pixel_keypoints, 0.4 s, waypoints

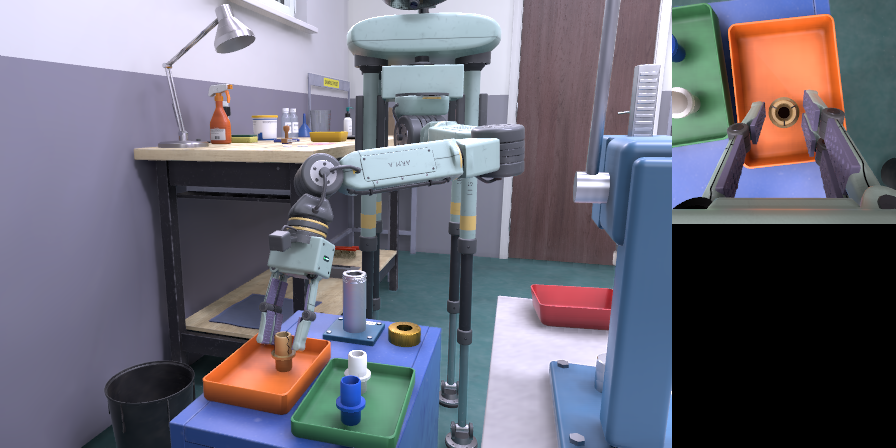R -75 164 744, -19 96 -22, -90 -8 43, 40. Camera 363, -1 -98 -20

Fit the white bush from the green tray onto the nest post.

R470512488472635487436626487
